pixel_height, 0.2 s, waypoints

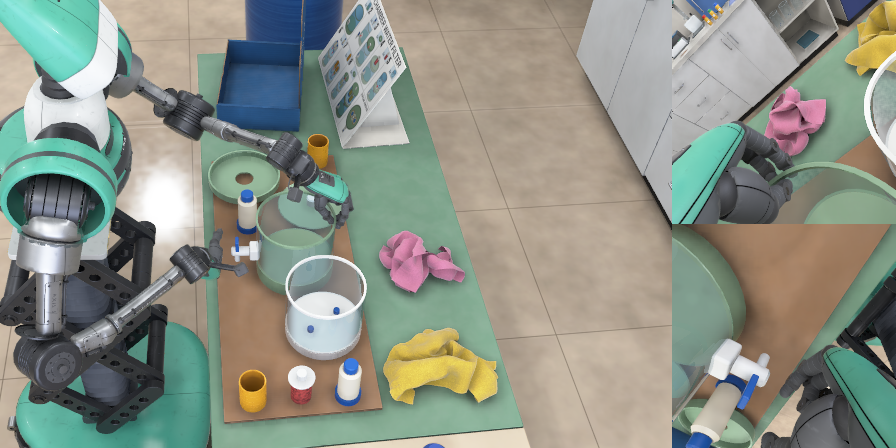R -188 1437 1291, 13 13 98, -2 99 -13, 24, tips 15 20 124, 15 74 126, 6 43 74, -10 40 66, -21 39 60. L 60 1369 1308, 0 100 1, -100 0 -7, 0, tips 14 -50 120, 24 -63 127, 1 -63 126, -10 -43 56, -22 -42 51. Base. Camera 1536, 4 72 69, 100 -5 0

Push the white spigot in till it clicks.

R211243100487494496499t500500500i500499500m500500500r500501499l500501500 L329220171500500500500t500502499i499499499m500499499r500501500l500500500 B500500500
